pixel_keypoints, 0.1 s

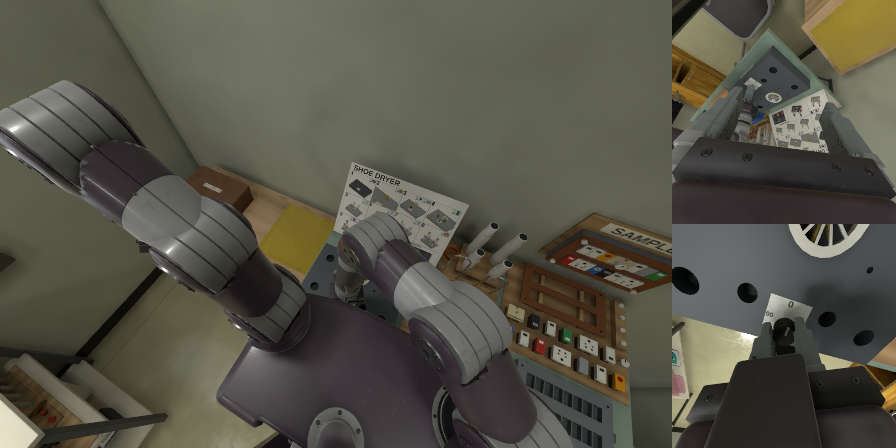R 31 254 873, 0 52 85, 100 -4 3, 27. L -295 62 684, 44 42 79, -14 -84 53, 94. Base. Camera 967, 0 -53 -85

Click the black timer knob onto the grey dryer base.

R510597504503614504515614503 L342506500
